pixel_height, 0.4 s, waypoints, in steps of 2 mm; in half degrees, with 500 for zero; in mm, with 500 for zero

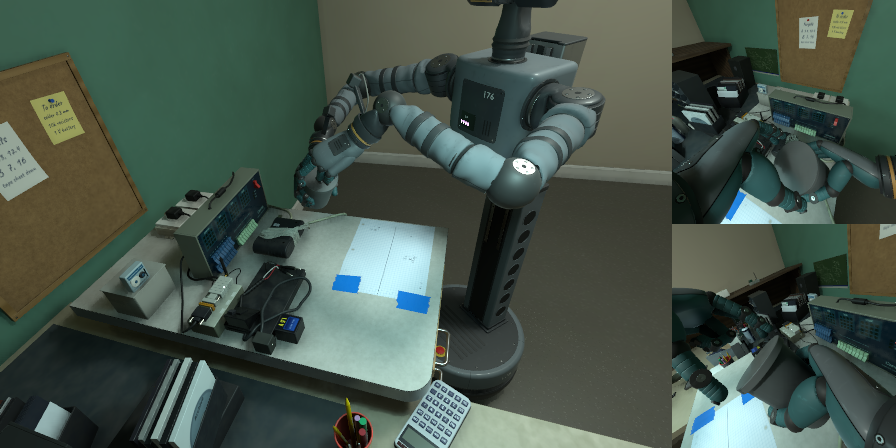R -75 482 738, 39 55 -74, -89 0 -46, 49, tips 14 14 123, 20 79 124, 4 76 125, -12 78 122, -28 84 108. L -66 403 716, -24 84 48, 89 -1 46, 90, tips 15 6 125, 24 -100 126, 6 -99 126, -10 -40 66, -21 -39 60. Camera 1455, -5 61 79, 100 8 0

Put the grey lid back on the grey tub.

R321195486500500500485t497530494i501485499m500490497r500495499l500496501 L321171526499500498506t500505499i500496499m500494500r500501500l500500500
